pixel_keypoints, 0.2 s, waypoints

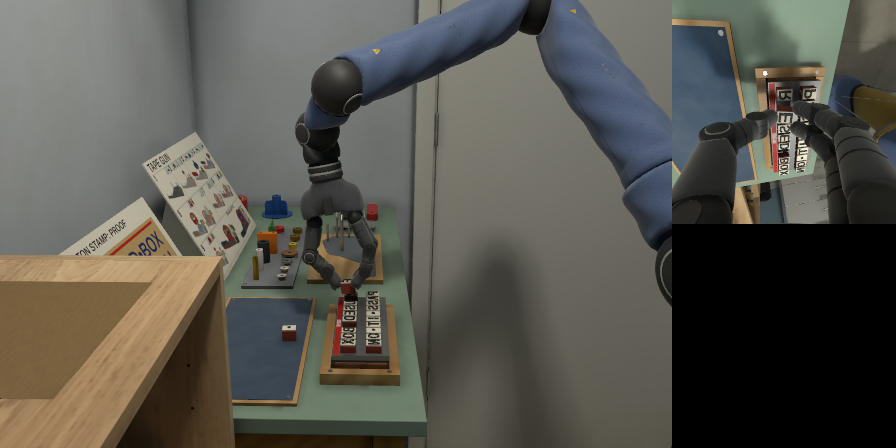R 17 94 1148, 19 97 17, 97 -16 -15, 17, tips 0 -19 177, 15 20 178, -15 20 179. Base. Camera 523, -1 -96 -29

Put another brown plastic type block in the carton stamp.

R496484499505581498516578502t500508497i500493498m500493498 B500500500
